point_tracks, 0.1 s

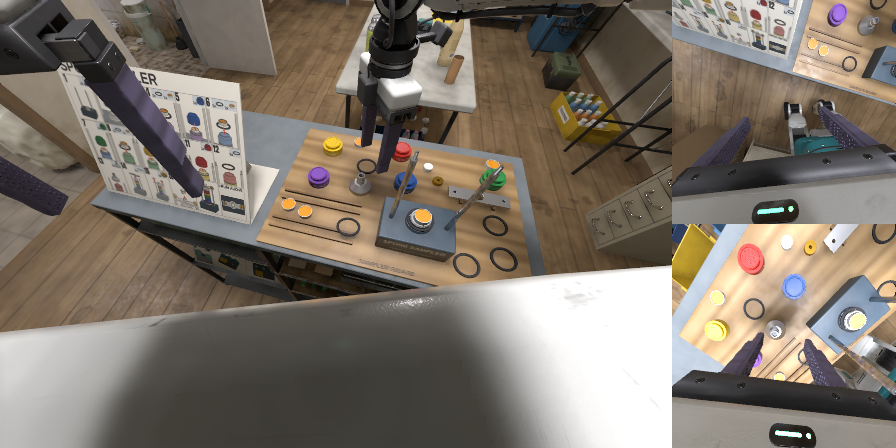R 83 -152 483, 1 51 86, 32 82 -48, 74. L -220 -34 230, -1 50 87, 99 -14 9, 128. Base. Head -6 60. Camera 489, 0 -50 -87
0: (383.2, 97.3, 0.380)
1: (364.9, 138.5, 0.506)
2: (382.5, 167.6, 0.460)
10: (-56.1, 55.4, 0.125)
11: (195.8, 180.6, 0.236)
12: (41.1, 199.2, 0.223)
base: (0.000, 0.000, 0.000)
head: (-0.101, 1.051)

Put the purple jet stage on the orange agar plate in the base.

0: (353.4, 100.1, 0.399)
1: (340.7, 139.1, 0.525)
2: (359.2, 166.4, 0.482)
10: (-56.6, 55.5, 0.125)
11: (195.7, 180.6, 0.236)
12: (41.1, 199.4, 0.223)
